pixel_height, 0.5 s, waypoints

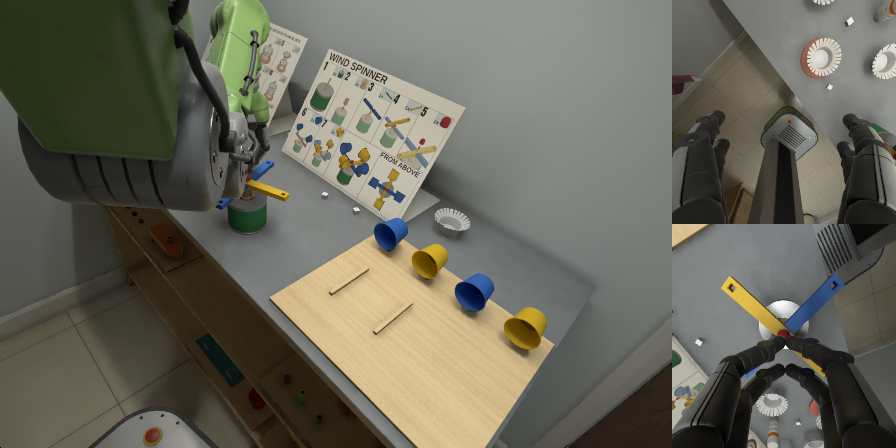R -134 423 685, 0 100 0, -93 0 -37, 0, tips 19 -5 147, 18 10 146, -18 8 147, -18 -7 147. L -427 334 771, 0 100 0, 100 0 8, 126, tips 18 74 147, 18 -74 147, -18 -74 147, -18 74 147. Base. Camera 568, 8 63 77, 99 -12 0

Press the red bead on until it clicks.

R244164135t500509496i500489496m500488495r500512495 L100083233500500500500 B500500500
